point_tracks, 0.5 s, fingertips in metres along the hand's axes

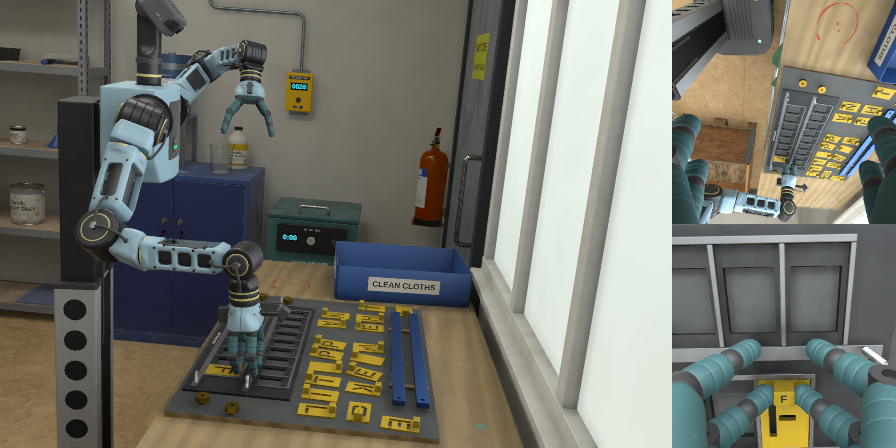R -180 286 1393, 1 98 22, -8 22 -97, 30, tips 19 -23 132, 19 23 131, -19 14 130, -19 -14 130. L -247 -265 1923, -4 99 -11, 99 5 12, 112, tips 19 66 131, 19 -66 131, -19 -66 131, -19 66 131. Base. Camera 652, 7 -97 -23
0: (243.9, 308.0, 1.367)
1: (248.5, 359.0, 1.418)
2: (243.5, 369.3, 1.369)
3 thumb: (0.019, -0.023, 0.132)
4 index: (0.019, 0.023, 0.131)
5 middle: (-0.019, 0.014, 0.130)
6 ring: (-0.019, -0.014, 0.130)
10: (249.2, 86.8, 1.937)
11: (270.5, 130.0, 1.931)
12: (223.2, 126.8, 1.915)
13 thumb: (0.019, 0.066, 0.131)
14 index: (0.019, -0.066, 0.131)
15 middle: (-0.019, -0.066, 0.131)
16 ring: (-0.019, 0.066, 0.131)
base: (0.000, 0.000, 0.000)

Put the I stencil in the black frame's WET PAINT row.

0: (255.2, 297.4, 1.349)
1: (262.2, 348.1, 1.405)
2: (256.2, 360.9, 1.345)
3 thumb: (0.019, -0.030, 0.132)
4 index: (0.019, 0.029, 0.131)
5 middle: (-0.019, 0.029, 0.131)
6 ring: (-0.019, -0.027, 0.131)
10: (249.3, 86.9, 1.937)
11: (270.6, 130.0, 1.931)
12: (223.3, 126.8, 1.915)
